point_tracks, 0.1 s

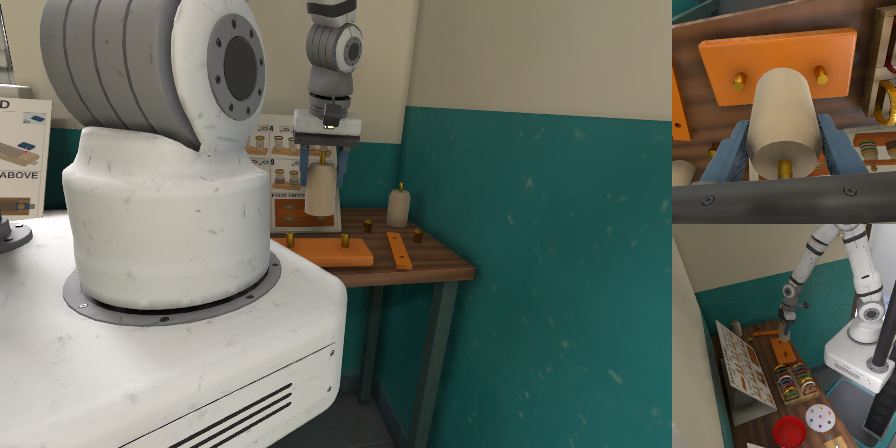R -27 -83 673, -11 84 53, -98 -2 -19, 55. Base. Camera 302, 7 -95 -32
0: (327.0, 113.5, 0.610)
1: (340.2, 178.9, 0.680)
2: (300.1, 177.3, 0.666)
base: (0.000, 0.000, 0.000)

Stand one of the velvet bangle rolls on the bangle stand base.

0: (323.6, 114.0, 0.610)
1: (334.7, 179.2, 0.680)
2: (299.5, 177.8, 0.667)
